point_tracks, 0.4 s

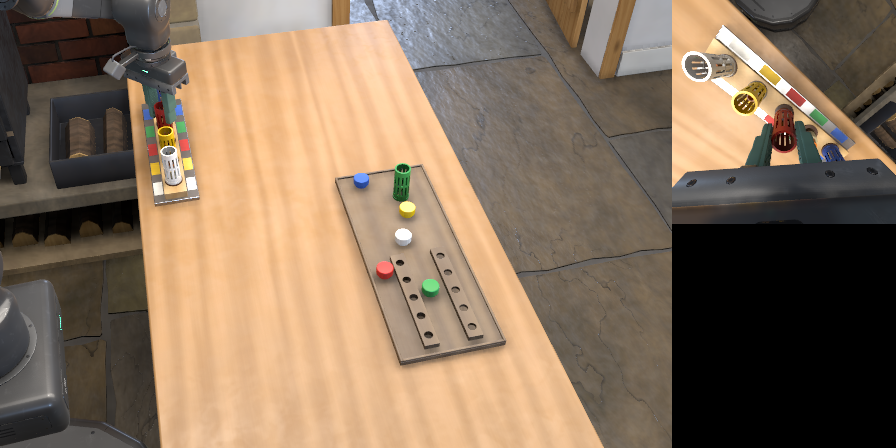R -318 -204 1542, 0 71 71, -86 -36 35, 26. Base. Camera 1040, 0 -71 -71
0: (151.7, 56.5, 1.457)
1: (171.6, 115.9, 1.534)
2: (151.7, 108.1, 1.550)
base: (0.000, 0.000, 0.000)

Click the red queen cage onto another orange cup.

0: (152.6, 62.9, 1.466)
1: (166.9, 119.4, 1.547)
2: (157.9, 115.9, 1.554)
